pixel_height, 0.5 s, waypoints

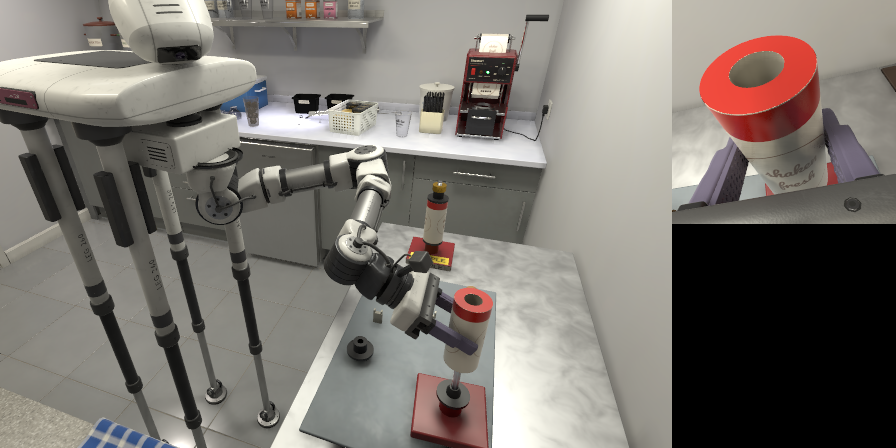R 206 466 456, 85 42 -30, -33 -1 -94, 55. Base. Camera 687, -1 50 86, 100 1 0

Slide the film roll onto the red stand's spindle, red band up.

R461361149500500500491 B500500500
